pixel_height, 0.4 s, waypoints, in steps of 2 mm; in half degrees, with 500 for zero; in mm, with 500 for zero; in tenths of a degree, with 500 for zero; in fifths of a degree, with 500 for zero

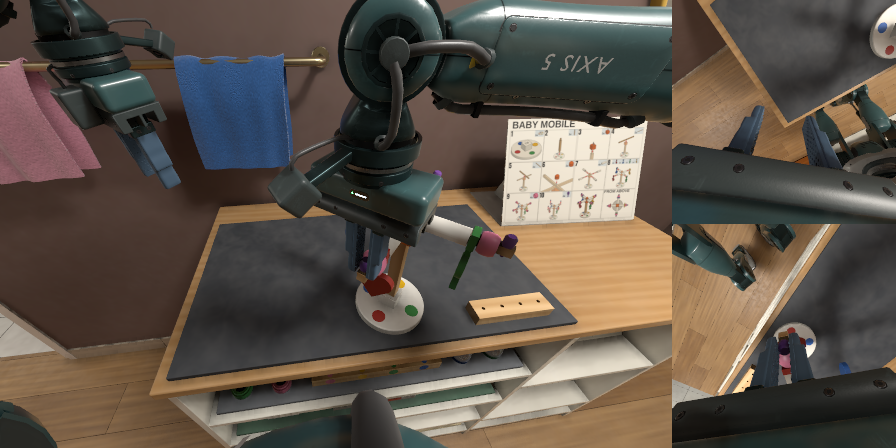R 34 223 204, 0 100 0, -82 0 57, 13. L -244 164 319, 5 100 8, 80 1 -60, 48. Base. Head 7 39. Camera 1324, 0 63 78, 100 0 0

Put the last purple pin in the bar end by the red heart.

R364262551500499500517 L157170580 B500500500 E499500
